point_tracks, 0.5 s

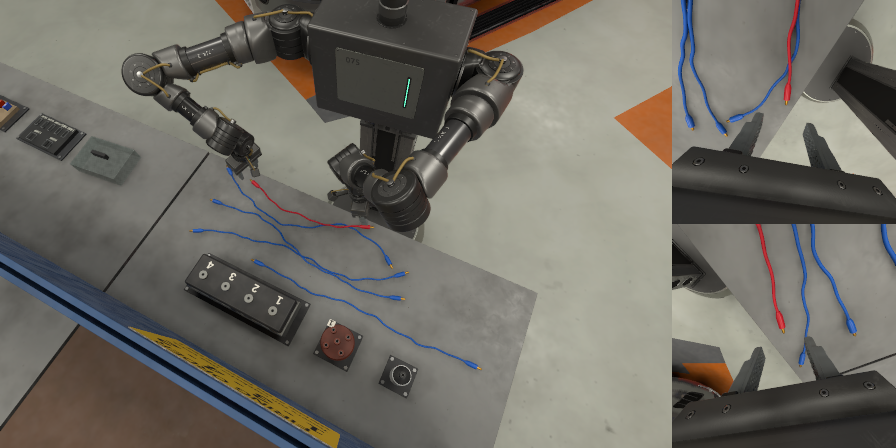R -308 -188 1282, -8 30 95, -69 67 -27, 56. L 99 -35 1182, 21 43 88, 21 -90 39, 56. Base. Camera 1191, -4 -41 -91
0: (241.7, 152.9, 1.168)
1: (255.2, 162.6, 1.292)
2: (238.9, 176.2, 1.272)
10: (360.0, 193.5, 1.077)
11: (367.7, 201.9, 1.197)
12: (363.5, 222.8, 1.167)
base: (0.000, 0.000, 0.000)

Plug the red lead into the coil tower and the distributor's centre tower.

0: (243.5, 154.9, 1.188)
1: (256.5, 164.1, 1.313)
2: (240.7, 177.7, 1.292)
10: (359.6, 198.4, 1.105)
11: (365.6, 205.2, 1.227)
12: (364.7, 226.0, 1.196)
